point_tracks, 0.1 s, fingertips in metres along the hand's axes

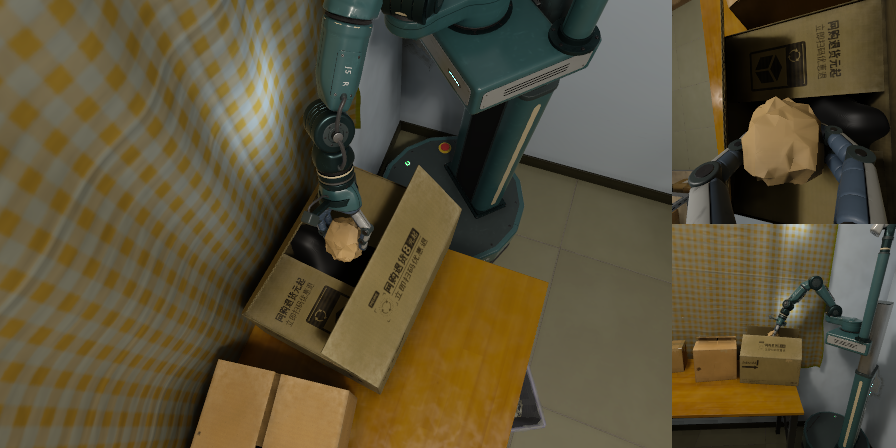R 18 25 846, 13 76 64, -82 -28 50, 51, tips 0 -35 122, 10 31 123, -10 31 123. Camera 1076, -11 -39 -91
0: (336.6, 182.7, 0.769)
1: (361.9, 242.8, 0.828)
2: (329.0, 231.2, 0.864)
3 thumb: (0.000, -0.035, 0.122)
4 index: (0.010, 0.031, 0.123)
5 middle: (-0.010, 0.031, 0.123)

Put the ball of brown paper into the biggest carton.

0: (334.6, 194.0, 0.796)
1: (359.0, 249.4, 0.860)
2: (328.3, 237.9, 0.893)
3 thumb: (0.000, -0.033, 0.122)
4 index: (0.010, 0.030, 0.123)
5 middle: (-0.010, 0.030, 0.123)
